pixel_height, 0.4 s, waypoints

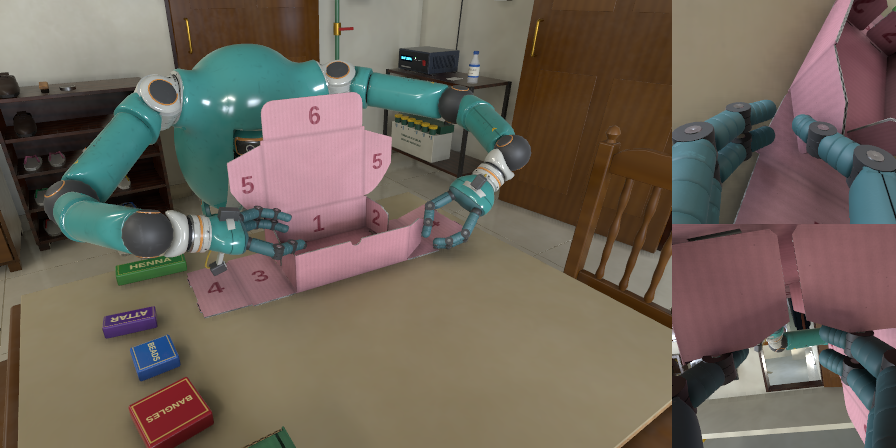R -83 379 696, 85 25 46, -45 -12 89, 55, tips 0 -37 145, 12 35 146, -12 36 147. L 192 426 771, -69 59 -41, -70 -42 58, 12, tips 0 15 146, 12 -14 146, -12 -14 146. Base. Camera 475, 0 46 89, 100 0 0

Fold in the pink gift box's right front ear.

R288234092500500501501t500498501i500501500m500500500 L406231048535471510501t500500500i500500500m500500501 B500500500
